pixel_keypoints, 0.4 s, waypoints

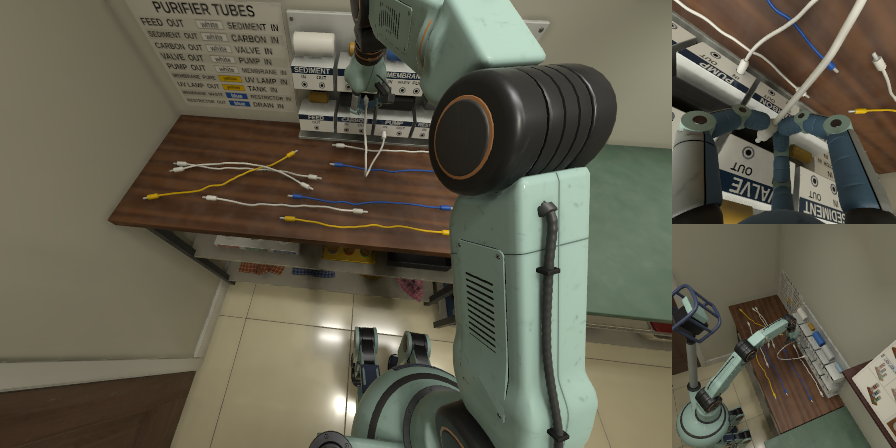R 67 -315 620, 0 23 97, -100 2 0, 7, tips 0 -25 131, 5 -1 132, -6 -1 132. Base. Head 6 60. Camera 565, 0 -50 -87

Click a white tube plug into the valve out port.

R529263512530322511517322510t500506498i483494486m518493485 B500500500 E500500
